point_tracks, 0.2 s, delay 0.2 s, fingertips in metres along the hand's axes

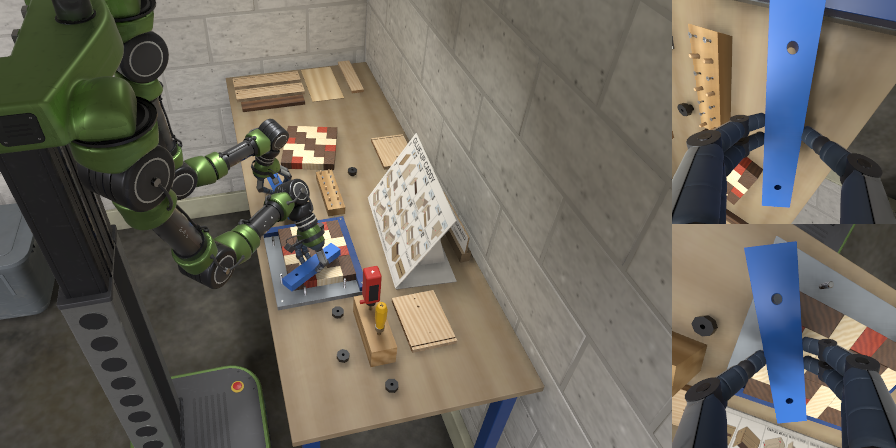R -70 115 1670, 0 71 70, -70 -50 51, 35, tips 0 -26 144, 12 25 146, -12 26 146. L -193 -120 1922, 27 52 81, -87 49 -3, 35, tips 0 26 145, 12 -26 146, -12 -26 146. Base. Camera 1345, 0 -72 -69
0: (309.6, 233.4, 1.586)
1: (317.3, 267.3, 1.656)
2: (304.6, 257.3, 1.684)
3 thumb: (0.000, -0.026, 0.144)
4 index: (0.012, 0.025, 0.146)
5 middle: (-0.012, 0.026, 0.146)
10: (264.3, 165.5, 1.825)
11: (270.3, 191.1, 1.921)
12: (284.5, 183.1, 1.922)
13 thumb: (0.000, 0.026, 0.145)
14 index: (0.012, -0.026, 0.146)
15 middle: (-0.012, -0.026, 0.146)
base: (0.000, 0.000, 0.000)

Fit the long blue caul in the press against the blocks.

0: (322.8, 244.3, 1.569)
1: (325.0, 278.4, 1.638)
2: (321.9, 268.2, 1.666)
3 thumb: (0.000, -0.011, 0.140)
4 index: (0.012, 0.013, 0.142)
5 middle: (-0.012, 0.014, 0.143)
10: (258.0, 170.5, 1.770)
11: (260.5, 197.0, 1.863)
12: (271.1, 199.7, 1.849)
13 thumb: (0.000, 0.012, 0.141)
14 index: (0.012, -0.015, 0.143)
15 middle: (-0.012, -0.014, 0.143)
